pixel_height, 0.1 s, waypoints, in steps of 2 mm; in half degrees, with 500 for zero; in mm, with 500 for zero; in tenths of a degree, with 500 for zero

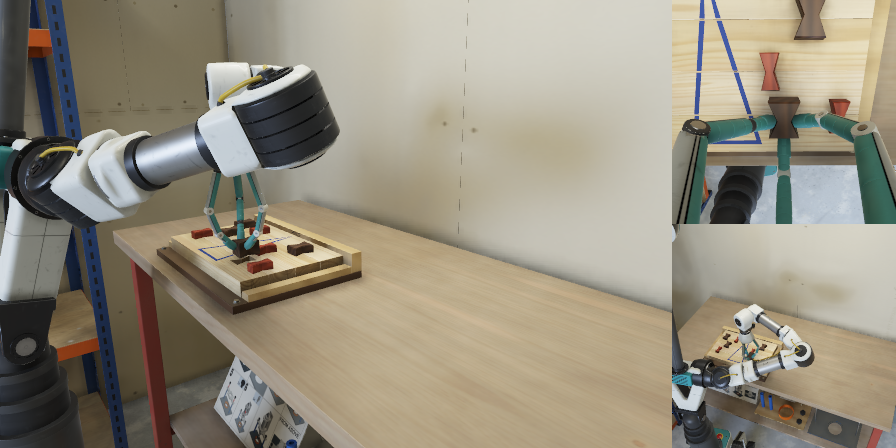R -190 282 929, 1 100 1, 10 1 -100, 18, tips 0 -16 198, 13 8 199, -12 7 199. Base. Camera 1215, -1 26 97, 100 2 0

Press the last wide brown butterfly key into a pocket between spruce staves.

R239243464500500500485t500509497i486491495m513492495 B500500500
